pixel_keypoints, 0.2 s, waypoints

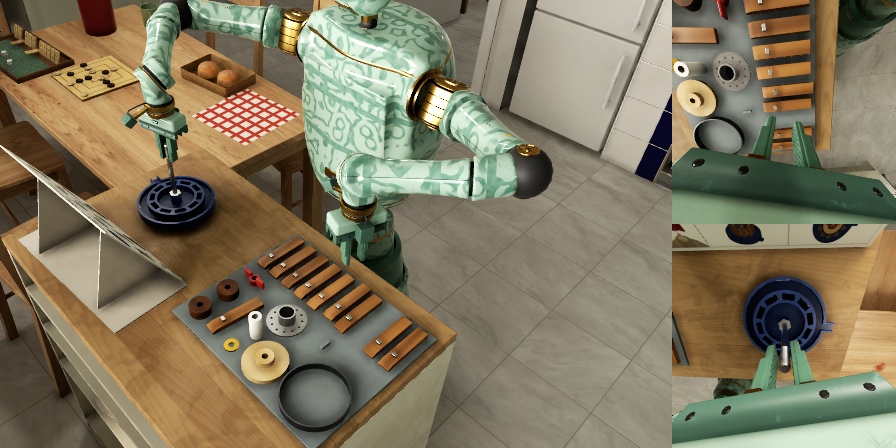R -414 -172 1465, -4 75 66, -87 -35 35, 19. L 36 66 1213, -4 74 67, 90 -26 35, 24. Base. Camera 1033, 4 -75 -66

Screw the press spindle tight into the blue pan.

R325332500341396505325395496 L520480500526542500507551500 B500500500
